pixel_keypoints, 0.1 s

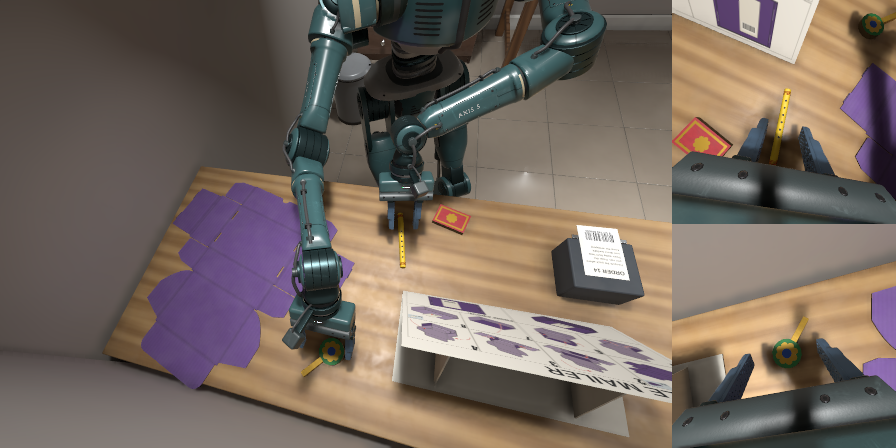R -22 242 608, 2 82 58, -96 -15 24, 87. L 157 -2 713, 8 82 57, -99 1 13, 44. Base. Camera 726, -13 -47 -88

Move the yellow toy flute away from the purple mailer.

R485621499 L568428501552498500580498500 B500500500
